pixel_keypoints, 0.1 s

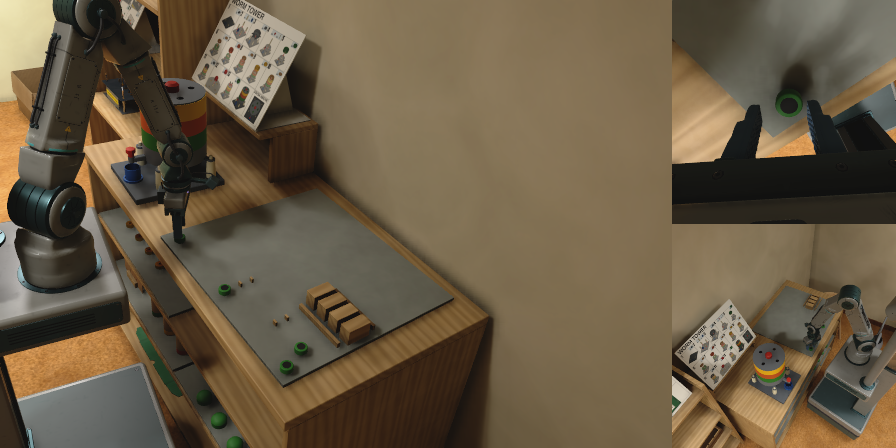R -393 9 1482, -11 81 57, 7 58 -81, 42. Camera 942, 11 -82 -57

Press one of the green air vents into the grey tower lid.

R342454504
